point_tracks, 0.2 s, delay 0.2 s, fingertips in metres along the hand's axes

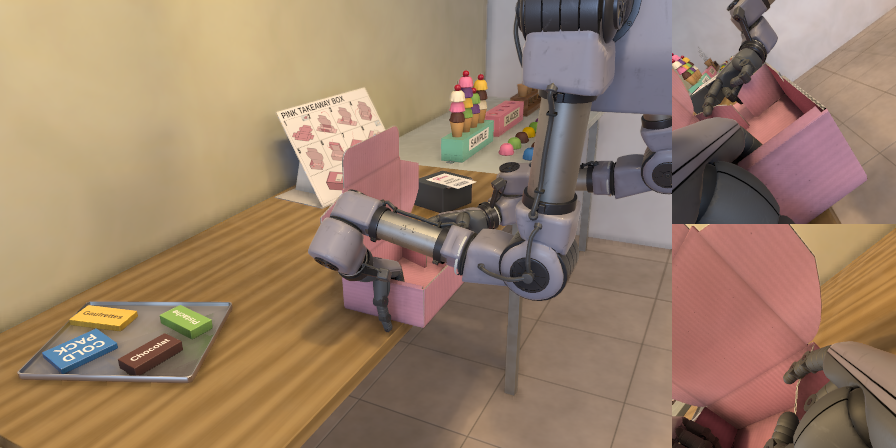R 216 40 1312, -51 54 -67, -82 -7 56, 16, tips 24 44 94, 26 110 121, 5 41 64, -11 38 58, -27 36 54. L 103 161 1162, 18 88 44, -55 46 -70, 42, tips 33 -6 125, 22 -63 126, 5 -62 124, -12 -61 122, -31 -61 109. Base. Camera 1387, -6 -93 -37
0: (457.1, 212.1, 1.393)
1: (443.9, 242.4, 1.302)
2: (428.3, 240.9, 1.323)
3 thumb: (0.024, 0.044, 0.094)
4 index: (0.026, 0.110, 0.121)
5 middle: (0.005, 0.041, 0.064)
6 ring: (-0.011, 0.038, 0.058)
7 little: (-0.027, 0.036, 0.054)
10: (380.3, 254.0, 1.109)
11: (381.3, 317.7, 1.141)
12: (397.2, 299.5, 1.184)
13 thumb: (0.033, -0.006, 0.125)
14 index: (0.022, -0.063, 0.126)
15 middle: (0.005, -0.062, 0.124)
16 ring: (-0.012, -0.061, 0.122)
17 little: (-0.031, -0.061, 0.109)
base: (0.000, 0.000, 0.000)

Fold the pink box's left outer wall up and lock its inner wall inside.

0: (457.7, 214.3, 1.394)
1: (444.7, 244.4, 1.302)
2: (429.3, 243.3, 1.323)
4 index: (0.027, 0.110, 0.121)
5 middle: (0.005, 0.041, 0.063)
10: (380.6, 256.1, 1.108)
11: (378.8, 323.3, 1.132)
12: (400.6, 298.2, 1.190)
13 thumb: (0.061, 0.014, 0.114)
14 index: (0.022, -0.062, 0.125)
